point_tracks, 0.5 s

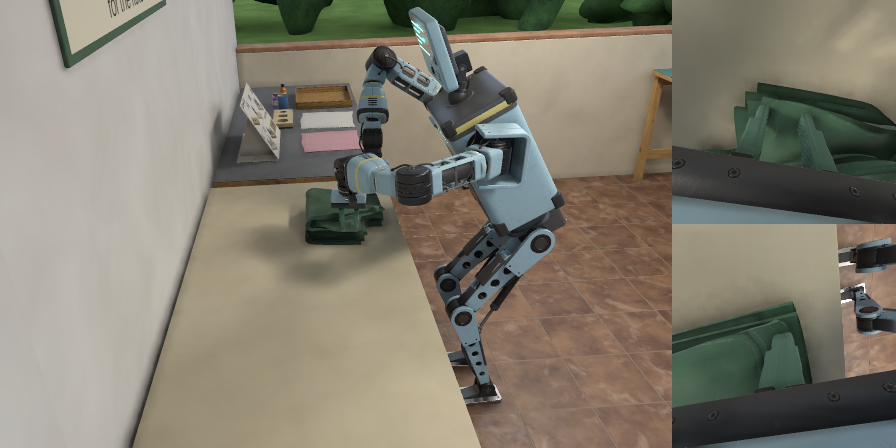R 137 -121 2201, 3 89 46, 100 -6 4, 0. L 45 5 1959, 3 89 46, -99 -1 10, 33. Base. Camera 1764, -3 -89 -46
0: (371.6, 160.3, 2.147)
1: (369.1, 190.7, 2.201)
2: (374.4, 190.4, 2.202)
10: (347.5, 191.5, 1.904)
11: (340.5, 224.4, 1.962)
12: (356.4, 224.6, 1.957)
base: (0.000, 0.000, 0.000)

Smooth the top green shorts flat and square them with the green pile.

0: (371.7, 161.9, 2.149)
1: (369.3, 192.1, 2.203)
2: (374.6, 191.8, 2.204)
10: (347.6, 192.8, 1.905)
11: (340.5, 225.7, 1.963)
12: (356.4, 225.9, 1.957)
